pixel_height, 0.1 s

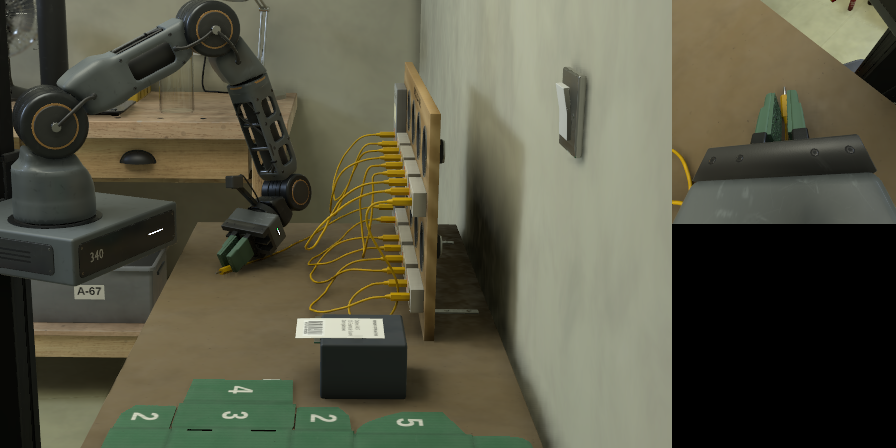R -181 545 1893, -49 48 -72, -83 0 56, 11. Base. Camera 568, 0 25 97, 100 -1 0

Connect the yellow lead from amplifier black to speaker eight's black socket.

R230250037501499500489 B500500500
